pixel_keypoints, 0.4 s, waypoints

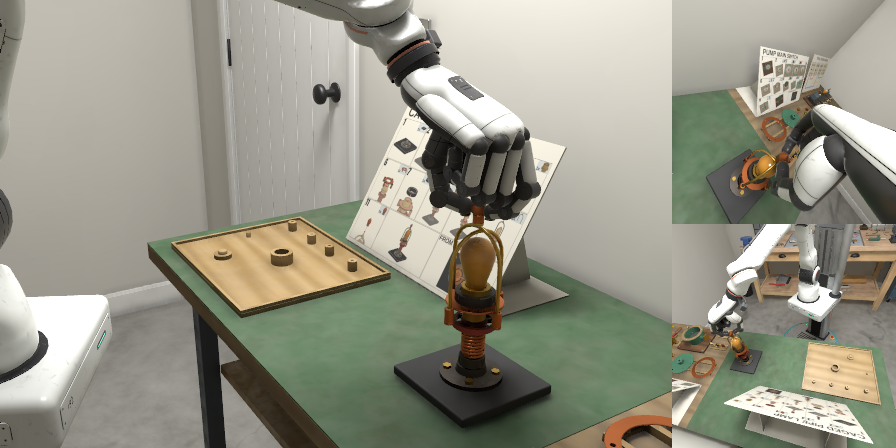R 174 -4 913, 2 94 34, 82 18 -54, 5, tips 24 47 153, 26 83 156, 9 64 89, -14 61 79, -31 60 72. Camera 554, -1 -94 -35

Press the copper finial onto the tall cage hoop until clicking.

R644354501628493502650499499t500495500i499506500m500500501r500500501l501499501
